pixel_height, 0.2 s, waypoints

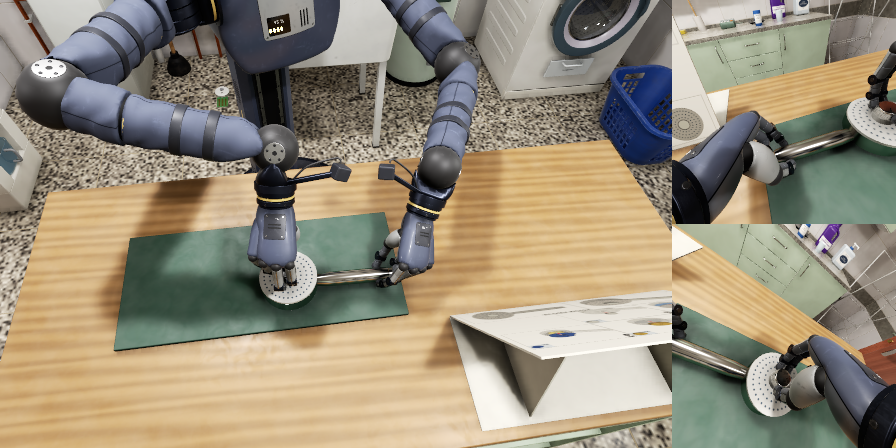R -71 677 344, 1 100 0, -4 0 -100, 22, tips 12 28 124, 24 64 125, 6 66 126, -10 43 56, -22 42 51. L 94 720 363, -49 87 -7, -15 0 99, 11, tips 15 -29 124, 15 -66 125, 6 -45 63, -10 -43 56, -22 -41 51. Camera 747, 2 84 55, 100 -2 0

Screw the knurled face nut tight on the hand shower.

R287269071500512501486t506513497i500497499m499491497r500500499l500500500 L379271028500499499489t501486496i502515495m500502502r500501500l501501501
